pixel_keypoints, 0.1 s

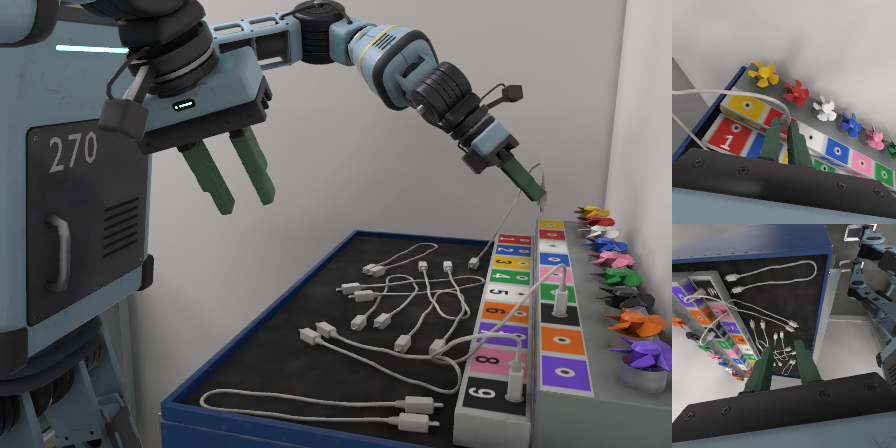R -83 -28 578, 32 75 58, -95 22 24, 30. L 303 -49 976, 68 73 -2, -8 5 -100, 11. Base. Camera 310, 0 -97 -24

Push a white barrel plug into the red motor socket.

R349279501433444501383464501 L648373497702462501701458489 B500500500
